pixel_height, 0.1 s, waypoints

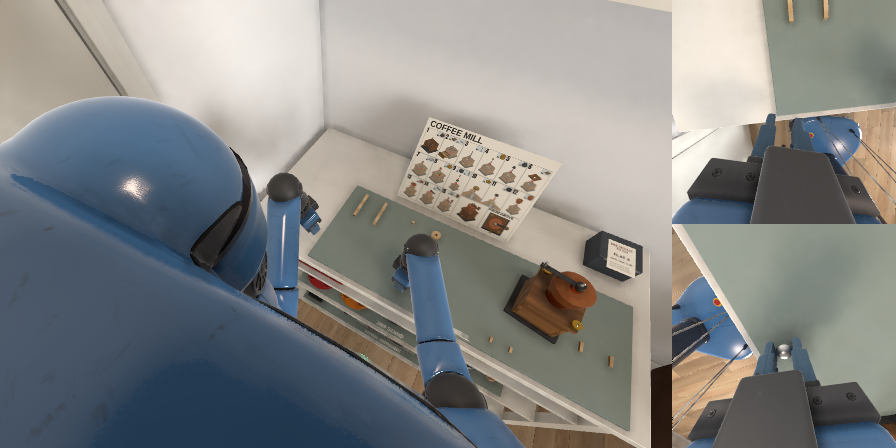R 204 830 321, 0 100 0, 66 0 75, 24. L -72 710 451, 19 97 18, 68 0 -73, 25. Base. Camera 882, 0 84 54, 100 0 0

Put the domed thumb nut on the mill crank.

R402282051500501500495 L311225172500500500500 B500499500
